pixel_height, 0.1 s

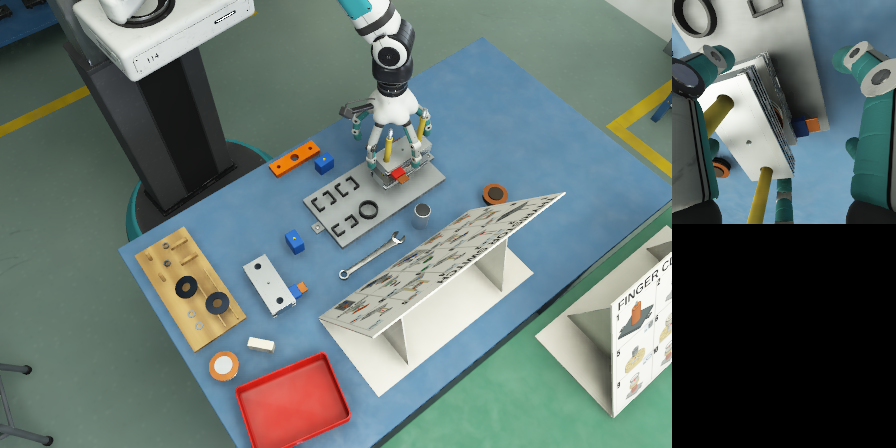R 119 925 727, 7 99 -10, 59 4 81, 139, tips 0 -75 147, 71 -23 147, 44 61 147, -48 67 147, -75 -24 147. Base. Camera 1025, 0 87 49, 100 0 0

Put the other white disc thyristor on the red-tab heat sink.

R390139102500500500499t500500500i500500500m501500500r501498500l504501500 B500500500
